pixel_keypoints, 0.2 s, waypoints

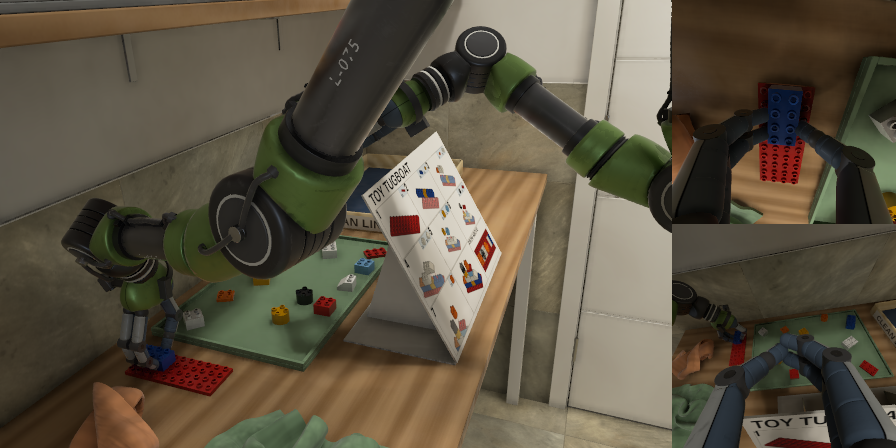R 15 -125 898, -74 43 52, 42 -30 85, 0, tips 0 -4 145, 12 4 146, -12 5 146. L -283 202 898, 3 95 32, 40 -31 86, 25, tips 0 20 144, 12 -22 146, -12 -22 146. Base. Camera 544, -4 -92 -38

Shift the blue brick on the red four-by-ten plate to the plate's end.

R569320500t500501500i500500500m500499500 L313598505330692498317708512t500477490i500523491m500521492 B500500500
